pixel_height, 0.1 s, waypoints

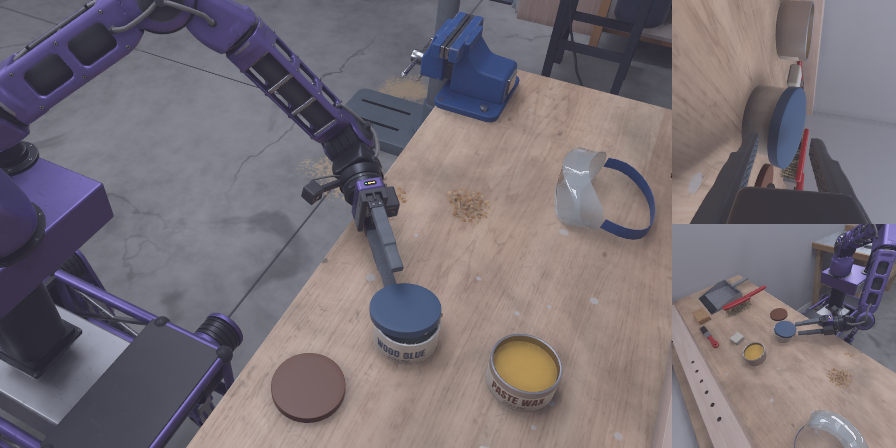R 79 692 589, 25 22 -95, 6 -98 -21, 46. Camera 746, 0 71 70, 100 0 0

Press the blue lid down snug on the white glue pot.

R391272053500499500500
